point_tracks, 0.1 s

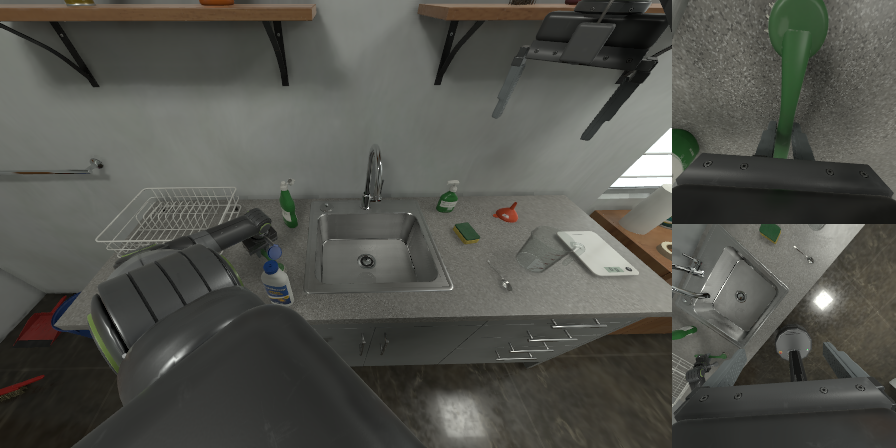R 317 -162 354, 0 71 71, 72 49 -49, 110. L -282 108 878, -19 55 81, -72 49 -50, 21. Camera 1652, 0 -71 -71
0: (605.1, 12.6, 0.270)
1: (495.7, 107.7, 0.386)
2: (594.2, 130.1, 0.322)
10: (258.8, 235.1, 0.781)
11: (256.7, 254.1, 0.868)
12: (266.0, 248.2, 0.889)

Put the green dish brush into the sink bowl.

0: (605.6, 12.5, 0.269)
1: (495.9, 107.7, 0.386)
2: (594.5, 130.2, 0.322)
10: (257.6, 231.7, 0.769)
11: (258.0, 249.8, 0.862)
12: (262.8, 246.8, 0.872)
